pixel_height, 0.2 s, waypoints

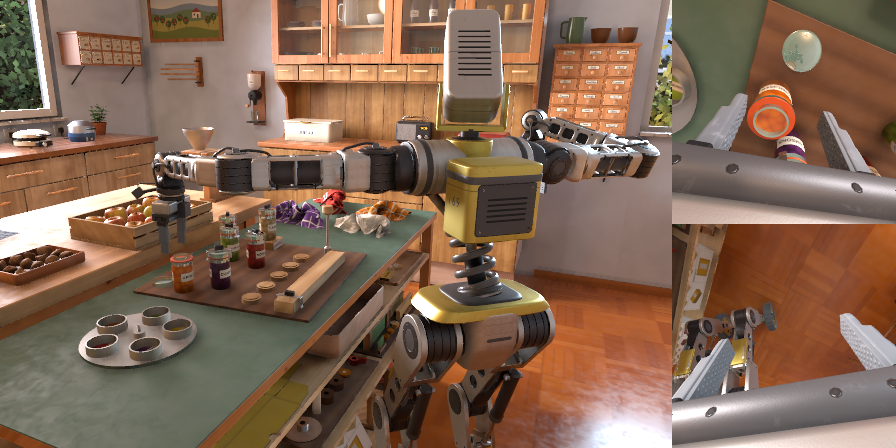R 577 327 1515, 0 100 0, 96 0 28, 110. L -420 422 1269, -4 100 1, 22 0 98, 73. Base. Camera 555, 0 28 96, 100 -1 0

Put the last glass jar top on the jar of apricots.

R525189228 L165248112501507505500 B500500500
